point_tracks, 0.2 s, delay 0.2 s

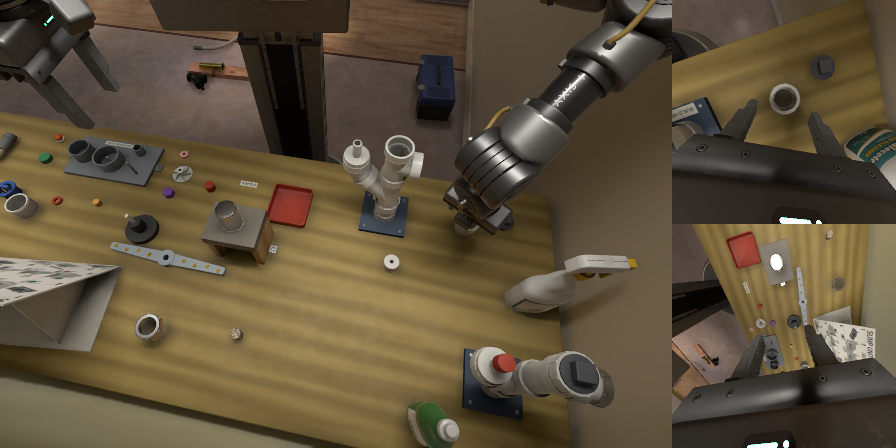R -305 -157 440, 1 45 89, -21 87 -44, 55. L 279 -15 724, 25 20 95, 73 61 -31, 72. Base. Camera 723, -1 -45 -89
0: (14.6, 2.3, 0.333)
1: (108.0, 78.2, 0.457)
2: (77.2, 121.1, 0.424)
10: (477.3, 201.0, 0.610)
11: (488.3, 229.3, 0.709)
12: (450.7, 202.7, 0.738)
base: (0.000, 0.000, 0.000)

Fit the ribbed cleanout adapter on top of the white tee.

0: (14.7, 2.5, 0.333)
1: (108.0, 78.2, 0.457)
2: (77.2, 121.1, 0.424)
10: (475.8, 203.6, 0.631)
11: (486.2, 231.3, 0.730)
12: (450.0, 205.0, 0.759)
